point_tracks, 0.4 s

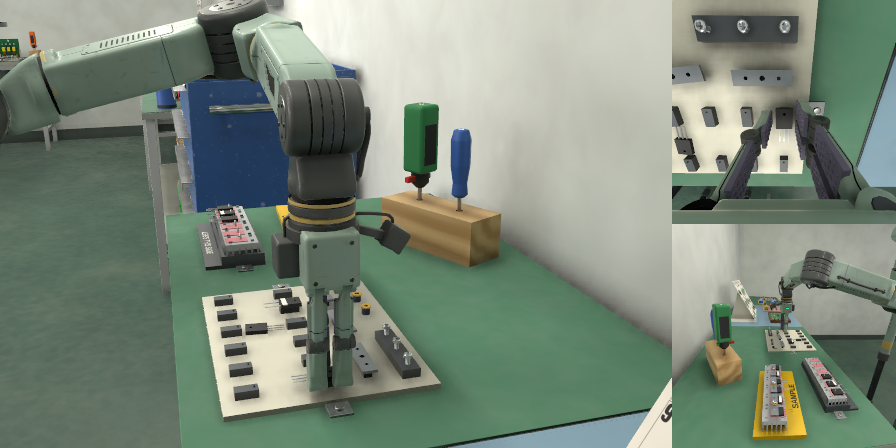R -11 138 683, 1 95 30, 25 29 -92, 27. Base. Camera 1130, -1 -95 -30
0: (321.7, 247.9, 0.647)
1: (318.5, 349.4, 0.705)
2: (329.7, 371.8, 0.661)
base: (0.000, 0.000, 0.000)

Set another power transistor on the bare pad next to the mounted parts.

0: (322.0, 247.8, 0.647)
1: (320.2, 352.4, 0.699)
2: (328.2, 368.2, 0.668)
